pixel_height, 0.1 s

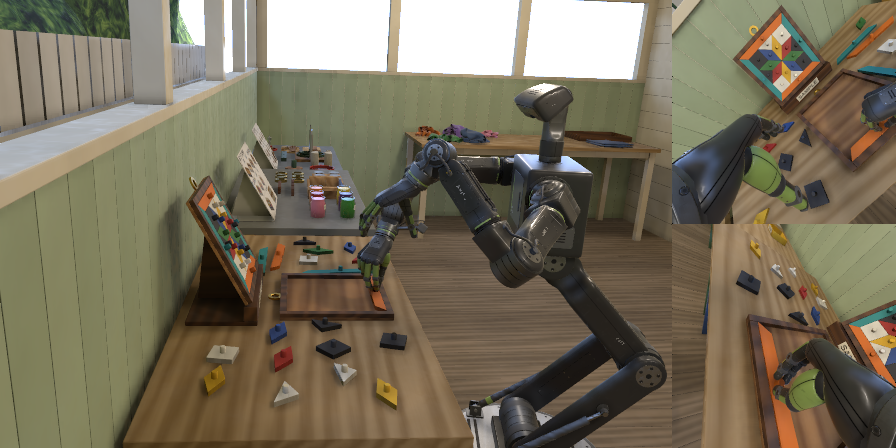R 133 625 1589, -3 100 -2, -56 -3 -83, 6, tips 15 34 124, 23 54 125, 6 56 126, -10 42 57, -22 42 52. L 141 407 1386, 0 100 0, 99 0 -14, 96, tips 15 12 123, 21 -106 124, 4 -106 125, -13 -107 122, -28 -104 102. Base. Camera 666, 1 27 96, 100 -3 0

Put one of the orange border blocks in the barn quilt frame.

R375285038502500500494t500507498i499497499m500495498r500500501l500500500 L388231259500500500500
